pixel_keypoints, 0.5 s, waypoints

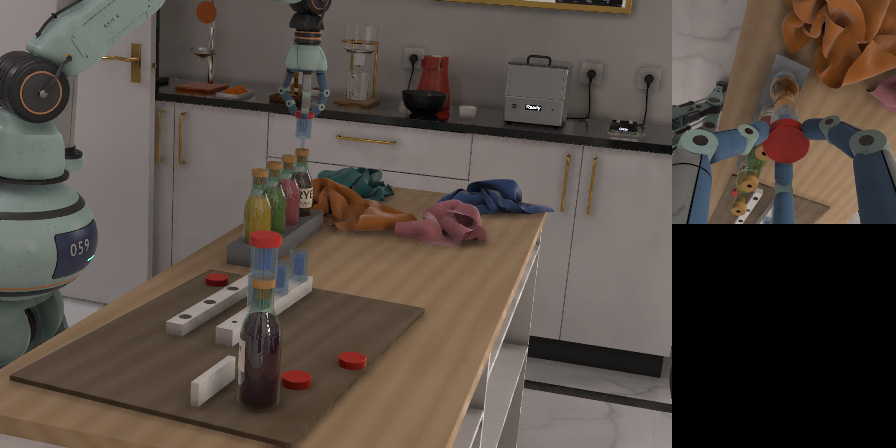R -73 -254 2273, -6 97 22, 91 14 -39, 35, tips 0 -23 145, 23 13 145, -23 13 146. Base. Camera 604, 6 -97 -25

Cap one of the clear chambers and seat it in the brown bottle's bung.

R470259501459337500475340503t500529484i463479474m537479474
